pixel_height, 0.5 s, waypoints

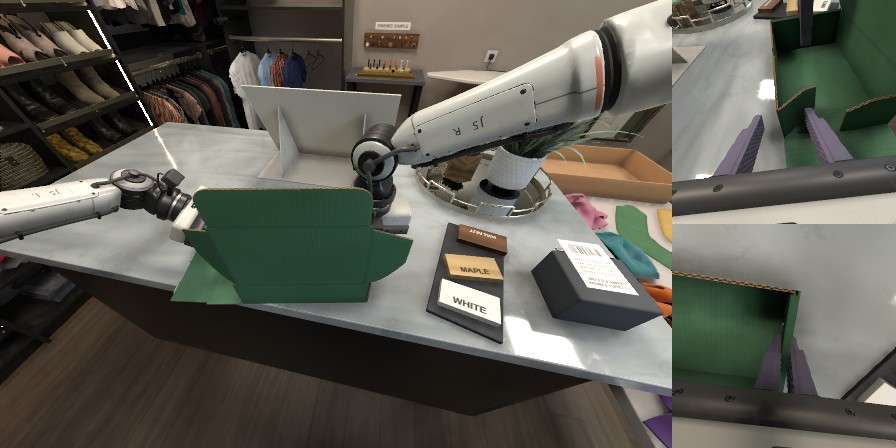R 57 410 292, 0 100 0, 100 0 1, 9. L -174 405 360, 83 56 1, 1 0 -100, 60. Base. Head 0 45. Camera 434, 0 70 71, 100 0 0

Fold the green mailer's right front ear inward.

R362263023500500500491 L214237041479503522516 B500500500
